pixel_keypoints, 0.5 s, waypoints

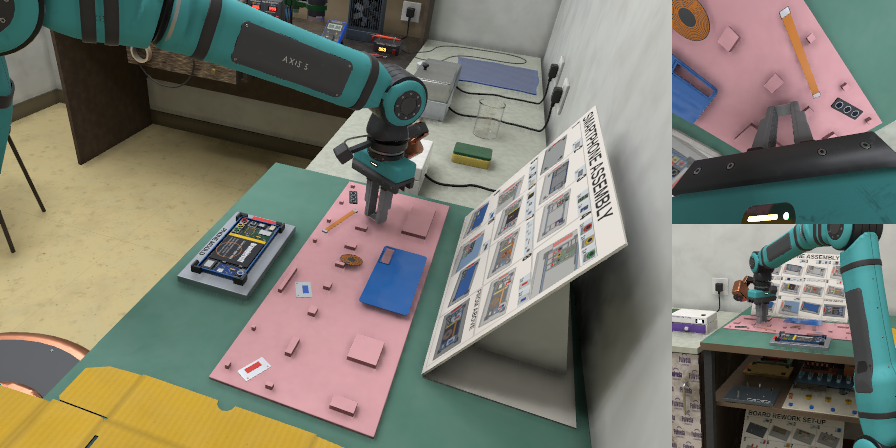R 74 -21 944, -9 83 55, -64 -47 61, 20. Camera 523, 9 -83 -55

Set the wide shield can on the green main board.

R467385429463487431463471438
